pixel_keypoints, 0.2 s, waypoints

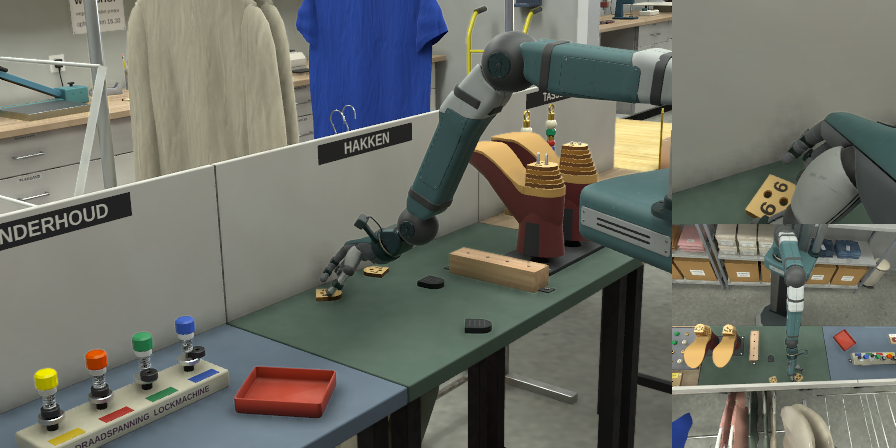R -15 116 1813, -66 74 10, -16 -27 95, 43, tips 15 7 124, 15 86 125, 7 43 73. Base. Camera 1440, -4 -96 -28

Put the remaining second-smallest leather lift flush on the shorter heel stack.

R539532500493596498490578502t500500500i500500500m500500500 B500500500
